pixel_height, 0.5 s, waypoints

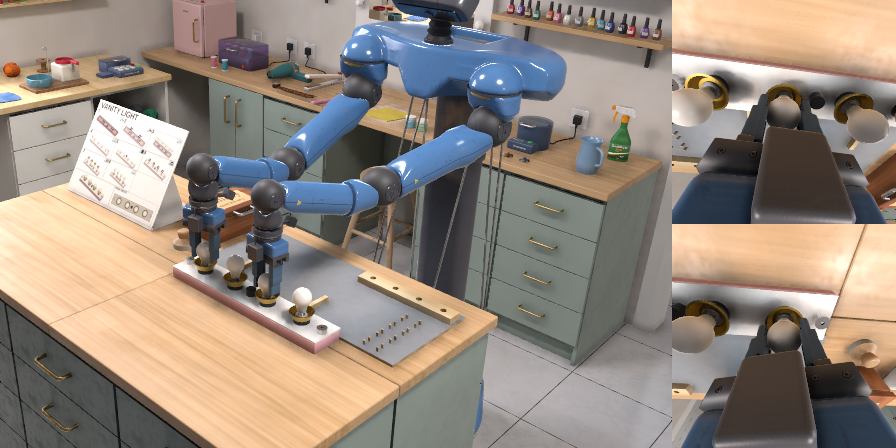R -285 916 1751, 0 100 0, -90 0 44, 43. L -121 916 1604, 0 100 -1, -71 0 70, 43. Base. Camera 999, 2 43 90, 100 -4 0

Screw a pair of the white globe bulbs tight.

R205252082501636501492 L267284082500635499493 B500500500
